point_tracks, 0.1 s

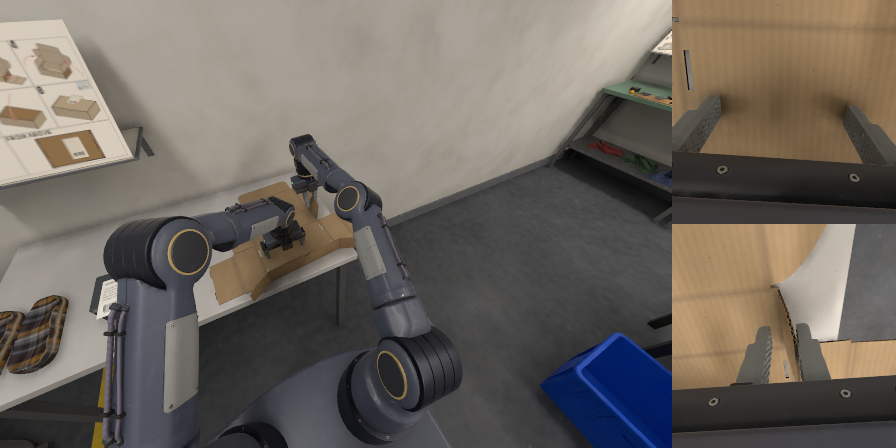R -95 -83 892, 5 72 69, 87 -37 33, 22. L -174 83 797, -10 51 86, 89 -34 31, 110. Base. Camera 664, 0 -67 -74
0: (306.1, 174.2, 0.809)
1: (305.3, 203.2, 0.885)
2: (315.1, 199.6, 0.899)
10: (280.9, 230.3, 0.694)
11: (301.9, 240.3, 0.817)
12: (265.8, 254.4, 0.777)
base: (0.000, 0.000, 0.000)

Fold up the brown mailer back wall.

0: (306.1, 174.1, 0.809)
1: (305.6, 203.0, 0.886)
2: (314.7, 199.6, 0.898)
10: (281.6, 233.4, 0.702)
11: (302.7, 243.5, 0.824)
12: (266.5, 257.0, 0.785)
